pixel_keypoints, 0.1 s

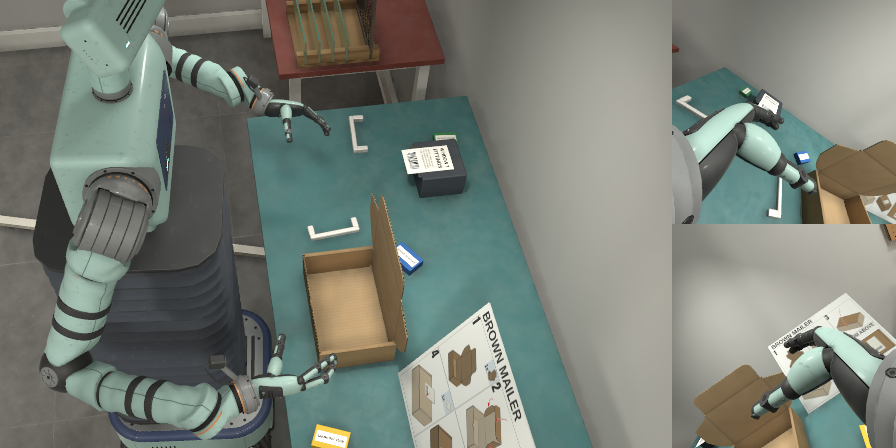R -51 217 1389, 45 -65 61, 89 33 -32, 81, tips 13 -10 103, 18 89 104, 3 90 105. L -62 -202 1795, 47 81 -35, -83 27 -50, 81, tips 13 10 103, 18 -89 104, 3 -89 105. Base. Camera 1563, 3 -58 -81

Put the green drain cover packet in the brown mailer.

R435765500445668500495700500 L447305500452371500490356500 B490518430
